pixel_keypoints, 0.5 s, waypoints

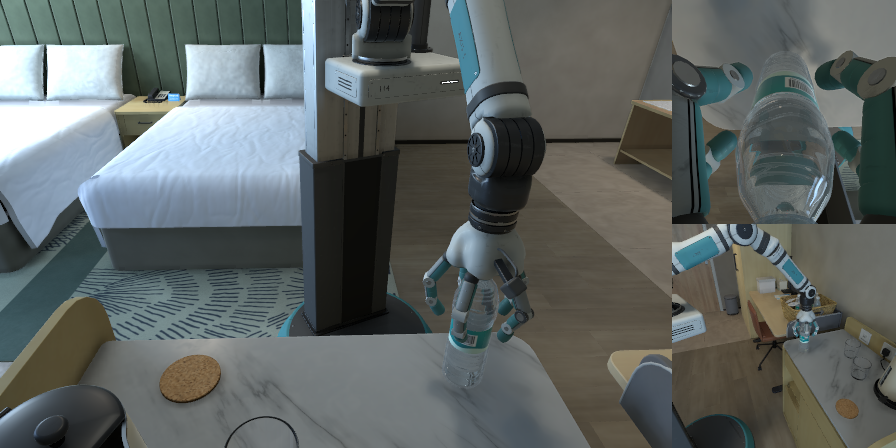R 204 131 629, 0 88 47, -58 -38 72, 83, tips 0 -50 147, 47 -16 147, 29 40 147, -29 40 147, -47 -15 147. Camera 1362, 0 -87 -48

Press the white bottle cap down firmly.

R651523496664656502613602495t500505500i495502500m497496500r503496500l505502500
